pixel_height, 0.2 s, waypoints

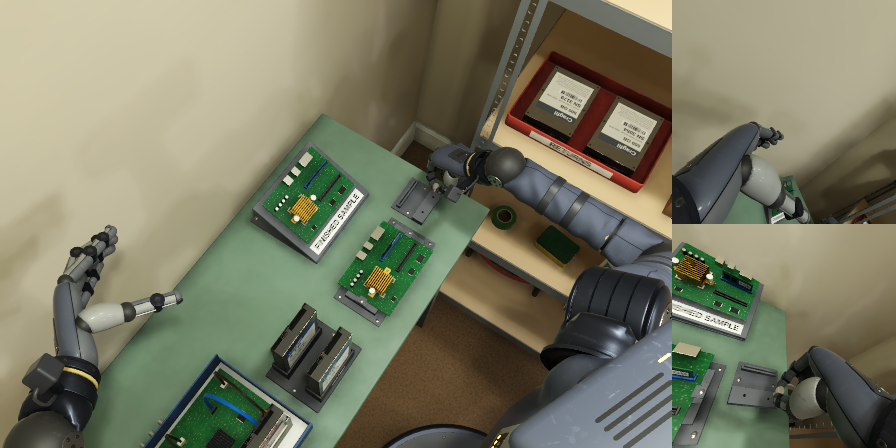R 211 1184 661, -9 100 -3, -58 -3 81, 0, tips 15 36 124, 17 57 125, 6 44 64, -10 42 57, -22 41 51. L -232 710 286, 64 31 70, 74 0 -68, 96, tips 15 12 123, 21 -106 124, 4 -106 125, -13 -107 122, -28 -104 102. Camera 1251, 0 90 43, 100 0 0

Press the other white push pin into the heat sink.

R422203093500487499501t503515495i502486494m500500500r500500499l500500500 L138266541
